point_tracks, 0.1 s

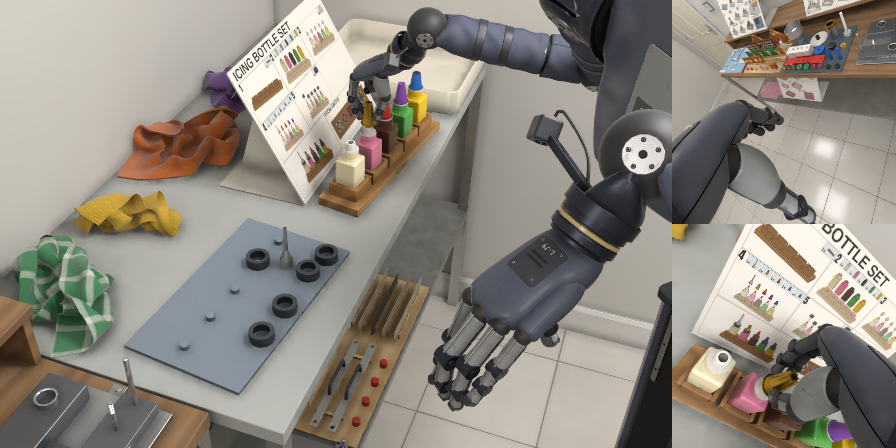R 64 -216 1633, 0 79 62, -87 -30 39, 15, tips 14 32 124, 24 61 126, 6 62 125, -10 43 56, -22 41 51. L 145 120 757, 0 79 62, 90 -27 34, 96, tips 15 12 123, 21 -106 124, 4 -106 125, -13 -107 122, -28 -104 102. Camera 997, 0 -79 -62
0: (369.4, 56.0, 1.559)
1: (376.2, 114.5, 1.626)
2: (360.2, 109.9, 1.640)
3: (0.014, 0.032, 0.124)
4: (0.024, 0.061, 0.126)
5: (0.006, 0.062, 0.125)
6: (-0.010, 0.043, 0.056)
7: (-0.022, 0.041, 0.051)
10: (513.1, 253.6, 0.683)
11: (548.2, 335.3, 0.777)
12: (440.8, 376.9, 0.737)
13: (0.015, 0.012, 0.123)
14: (0.021, -0.106, 0.124)
15: (0.004, -0.106, 0.125)
16: (-0.013, -0.107, 0.122)
17: (-0.028, -0.104, 0.102)

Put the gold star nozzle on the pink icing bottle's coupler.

0: (369.1, 63.2, 1.566)
1: (372.4, 120.2, 1.636)
2: (363.1, 117.5, 1.644)
3: (0.016, 0.044, 0.121)
4: (0.023, 0.054, 0.124)
5: (0.006, 0.058, 0.124)
7: (-0.021, 0.041, 0.052)
10: (512.6, 253.8, 0.684)
11: (547.7, 335.3, 0.777)
12: (440.4, 377.1, 0.737)
